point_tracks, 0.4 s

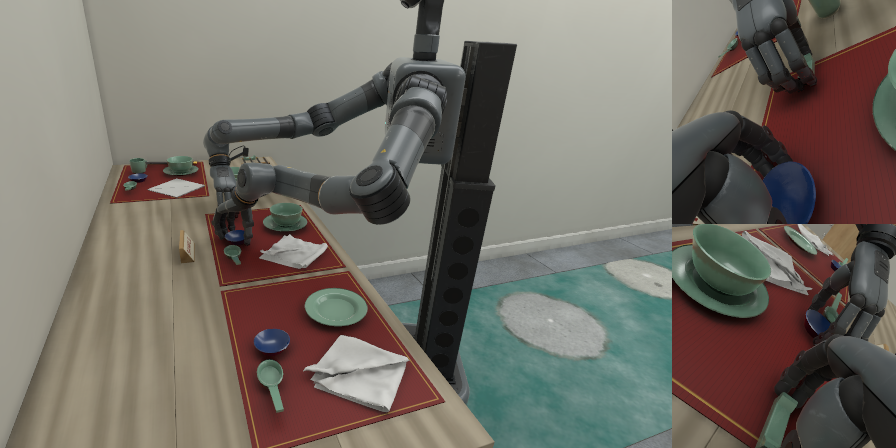R -327 -46 1291, -4 91 42, 36 41 -84, 51, tips 16 13 124, 27 80 125, 6 80 125, -15 73 121. L -268 31 1132, -4 90 43, 77 30 -56, 58, tips 17 -9 124, 27 -83 125, 6 -83 125, -15 -77 121. Base. Camera 1319, 5 -91 -42
0: (227.4, 171.6, 1.240)
1: (228.5, 204.2, 1.321)
2: (231.8, 212.8, 1.262)
3: (0.016, 0.013, 0.124)
4: (0.027, 0.080, 0.125)
5: (0.006, 0.080, 0.125)
6: (-0.015, 0.073, 0.121)
10: (234.2, 193.3, 1.081)
11: (246.3, 238.8, 1.110)
12: (228.1, 229.8, 1.154)
13: (0.017, -0.009, 0.124)
14: (0.027, -0.083, 0.125)
15: (0.006, -0.083, 0.125)
16: (-0.015, -0.077, 0.121)
base: (0.000, 0.000, 0.000)

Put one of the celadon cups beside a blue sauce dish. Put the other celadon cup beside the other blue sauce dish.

0: (227.3, 171.4, 1.240)
1: (228.1, 203.1, 1.327)
2: (232.1, 213.6, 1.255)
3: (0.017, 0.005, 0.124)
4: (0.028, 0.088, 0.125)
5: (0.006, 0.088, 0.125)
6: (-0.016, 0.089, 0.121)
10: (234.2, 193.1, 1.082)
11: (248.5, 239.8, 1.105)
12: (226.0, 228.6, 1.160)
13: (0.017, 0.001, 0.124)
14: (0.028, -0.093, 0.125)
15: (0.006, -0.094, 0.125)
16: (-0.016, -0.094, 0.121)
